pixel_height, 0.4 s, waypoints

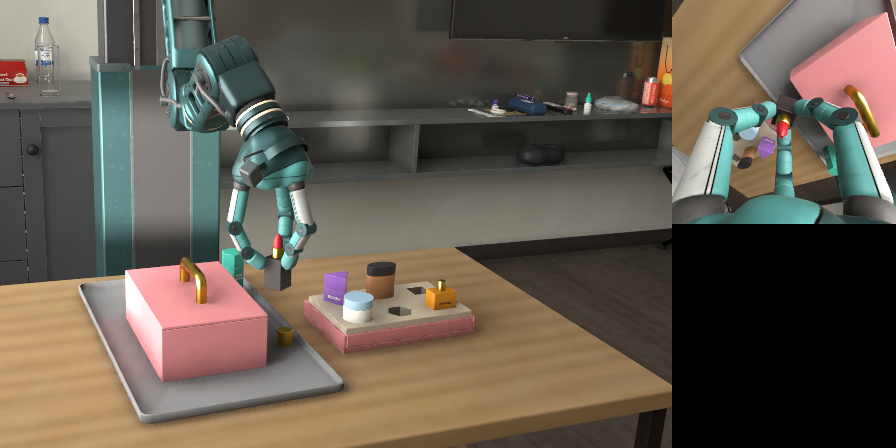R -56 370 1069, 8 99 -7, -74 10 66, 24, tips 0 -19 152, 19 11 152, -18 11 152. Base. Camera 514, 1 29 96, 100 -5 0

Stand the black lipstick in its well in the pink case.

R352233149500448501485t500509496i486492493m514493494 B500500500
